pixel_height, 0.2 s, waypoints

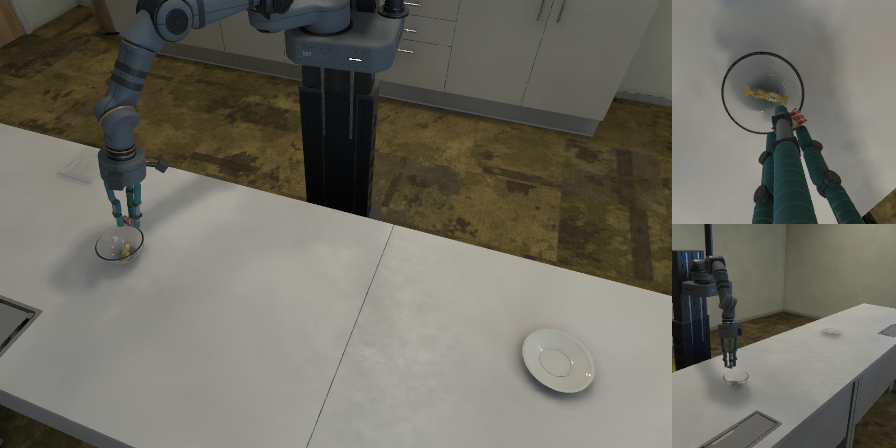R -534 880 849, -18 98 -12, -89 -11 45, 29. Base. Camera 975, 0 73 69, 100 1 0

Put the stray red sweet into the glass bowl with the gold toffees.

R129218096500500500497 B500491507
